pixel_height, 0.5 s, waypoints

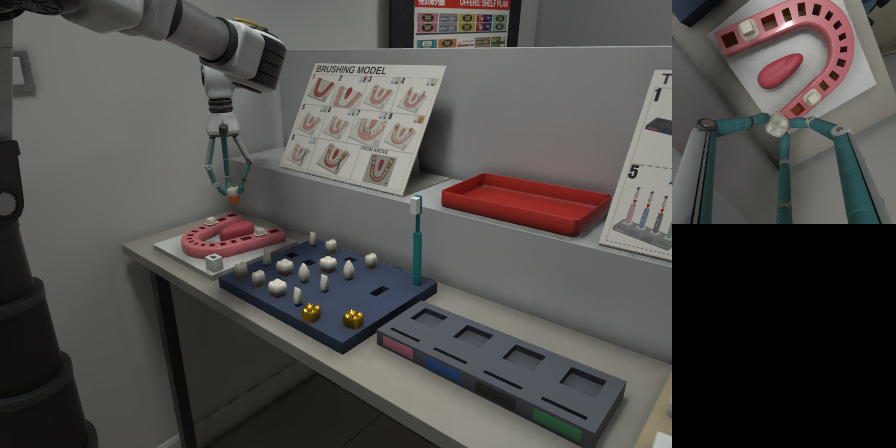R -294 368 1250, 0 100 -1, -96 0 28, 26, tips 0 -30 200, 12 8 201, -12 8 201. Base. Camera 466, -1 36 93, 100 3 0

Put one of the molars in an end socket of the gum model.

R225198062501531499485t500507499i496496498m503496499 B500500500
